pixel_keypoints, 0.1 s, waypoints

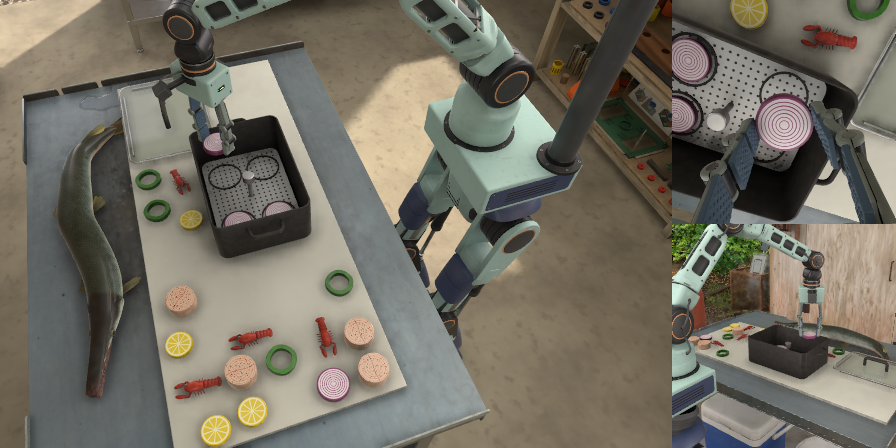R -252 -180 1127, -1 59 80, -83 -46 32, 56. Base. Camera 957, 1 -59 -81

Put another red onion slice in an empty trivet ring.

R375342551397413548373393545 B501501499
